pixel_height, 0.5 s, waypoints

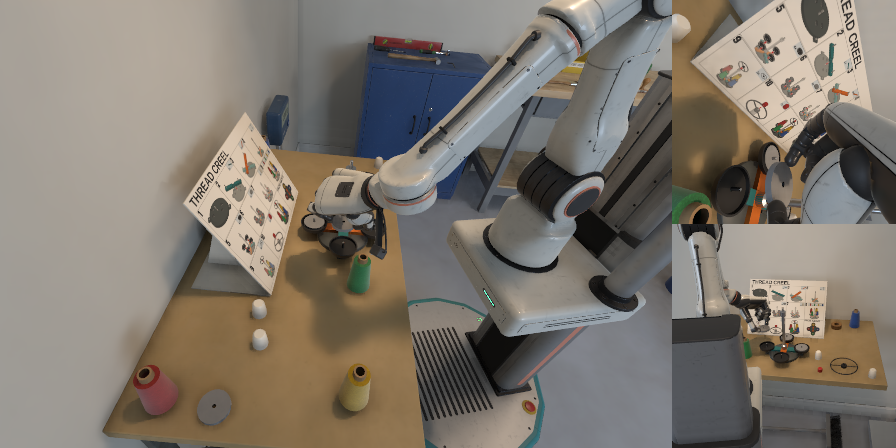R 58 529 602, 19 85 49, -93 0 36, 30, tips 22 31 160, 22 103 162, 9 63 97, -14 59 86, -30 57 78. Base. Camera 666, 5 66 75, 100 -8 0

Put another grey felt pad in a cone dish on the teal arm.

R343237073501501501485t500503500i500496500r500499501l501500500 B501500500
